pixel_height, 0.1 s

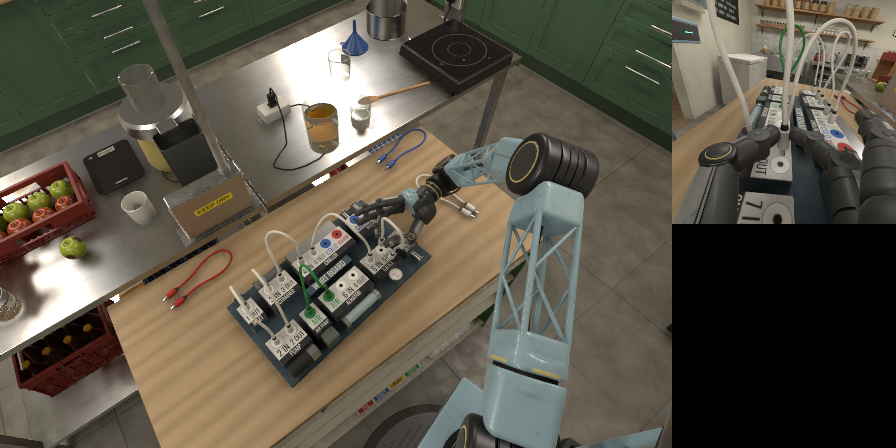R 70 972 600, -73 15 -67, -68 -9 72, 9, tips 0 -17 175, 30 97 176, 0 15 177, -30 94 176. Base. Camera 1087, -6 83 55, 100 7 0

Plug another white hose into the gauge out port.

R384236116500500500491t500530483i500500500m500454470r500500500 B500500500
